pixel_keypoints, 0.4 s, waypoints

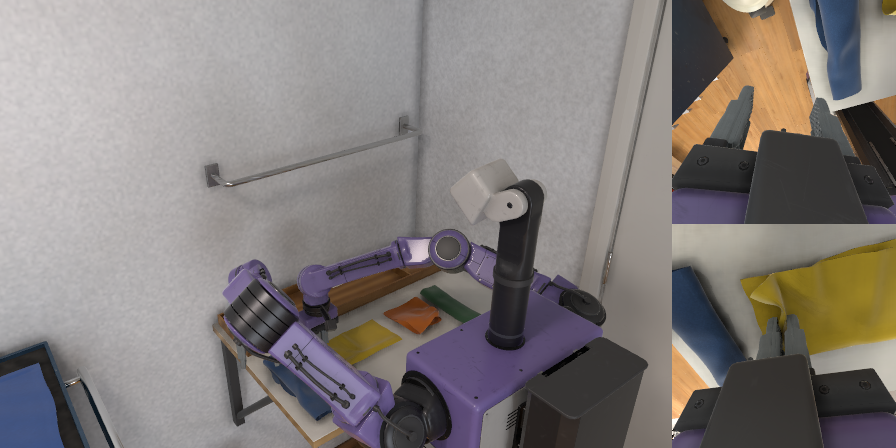R -42 324 1489, 5 89 46, 82 -30 50, 8. L -171 306 1288, 4 89 45, 100 -7 6, 64. Base. Camera 1001, -3 -89 -45

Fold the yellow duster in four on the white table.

R475635498478692501484687498 B500500500
